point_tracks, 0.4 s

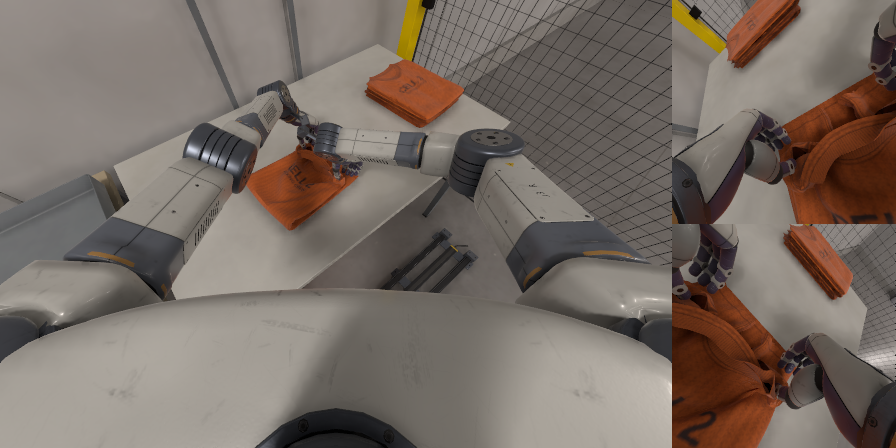R 20 -170 756, -7 54 84, 57 -67 47, 24, tips 15 27 124, 21 66 125, 4 66 125, -13 66 122, -27 67 110. L -101 -294 818, -8 53 85, -69 58 -43, 23, tips 15 -28 124, 21 -66 125, 4 -66 125, -13 -66 122, -27 -68 109. Base. Head 0 63. Camera 1462, 0 -45 -89
0: (344.5, 143.0, 0.655)
1: (337.1, 176.4, 0.746)
2: (344.4, 169.1, 0.767)
3: (0.015, 0.027, 0.124)
4: (0.021, 0.066, 0.125)
5: (0.004, 0.066, 0.125)
6: (-0.013, 0.066, 0.122)
7: (-0.027, 0.067, 0.110)
10: (306.5, 111.4, 0.717)
11: (302.8, 145.2, 0.809)
12: (311.6, 140.1, 0.827)
13: (0.015, -0.028, 0.124)
14: (0.021, -0.066, 0.125)
15: (0.004, -0.066, 0.125)
16: (-0.013, -0.066, 0.122)
17: (-0.027, -0.068, 0.109)
base: (0.000, 0.000, 0.000)
head: (0.001, 1.101)

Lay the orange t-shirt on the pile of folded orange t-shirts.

0: (344.6, 143.0, 0.655)
1: (337.3, 176.3, 0.746)
2: (344.3, 169.2, 0.766)
3: (0.015, 0.028, 0.124)
7: (-0.027, 0.068, 0.110)
10: (306.6, 111.3, 0.716)
11: (303.0, 145.0, 0.808)
12: (311.6, 140.0, 0.827)
15: (0.004, -0.066, 0.126)
17: (-0.027, -0.068, 0.110)
base: (0.001, -0.001, 0.000)
head: (0.000, 1.098)
